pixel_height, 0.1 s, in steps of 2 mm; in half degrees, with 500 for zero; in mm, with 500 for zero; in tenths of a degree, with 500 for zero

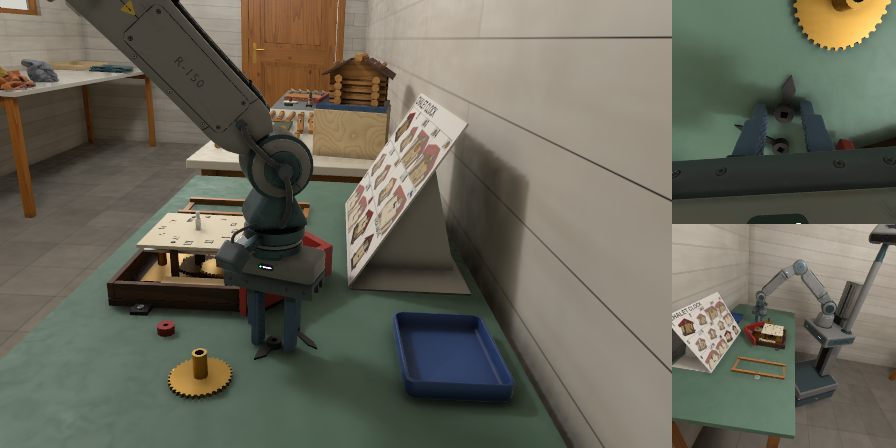R -60 352 540, 0 100 1, -95 0 30, 32. Base. Camera 1186, 2 35 94, 100 -5 0

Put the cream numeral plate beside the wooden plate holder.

R273334418500500500500 B500500500
